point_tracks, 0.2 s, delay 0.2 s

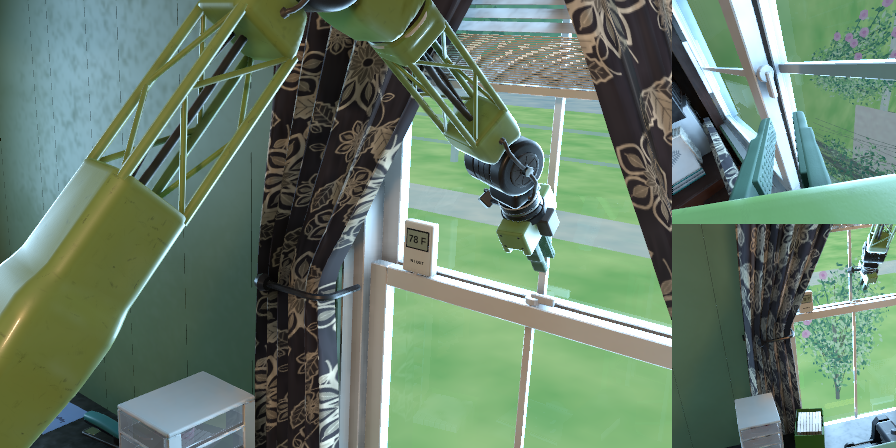R 352 67 1292, 42 67 61, 51 -73 45, 21. Base. Camera 1785, 2 -97 -25
0: (524.9, 214.3, 1.219)
1: (539.7, 271.9, 1.283)
2: (549.2, 253.5, 1.301)
base: (0.000, 0.000, 0.000)

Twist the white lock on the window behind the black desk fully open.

0: (534.0, 228.8, 1.257)
1: (540.5, 290.0, 1.313)
2: (551.1, 274.3, 1.335)
